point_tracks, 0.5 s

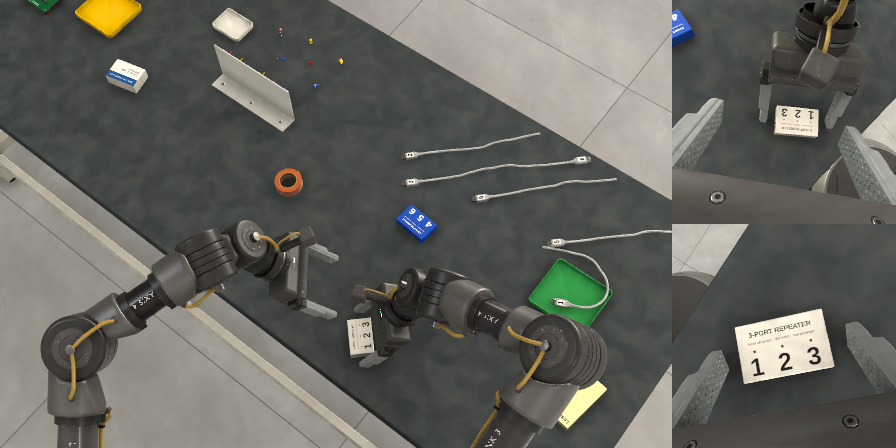R 53 209 1750, -46 44 77, -8 -88 46, 98. L -12 108 1637, 71 34 62, -3 89 -46, 96. Camera 1671, -8 -46 -89
0: (395.9, 310.5, 1.657)
1: (366.3, 364.1, 1.723)
2: (360.4, 305.1, 1.777)
10: (277.3, 262.9, 1.563)
11: (327.1, 315.2, 1.611)
12: (329.2, 254.5, 1.664)

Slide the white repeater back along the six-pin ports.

0: (396.0, 310.5, 1.658)
1: (364.9, 349.2, 1.736)
2: (361.9, 319.3, 1.764)
10: (277.3, 262.9, 1.563)
11: (327.1, 315.3, 1.611)
12: (329.2, 254.6, 1.664)
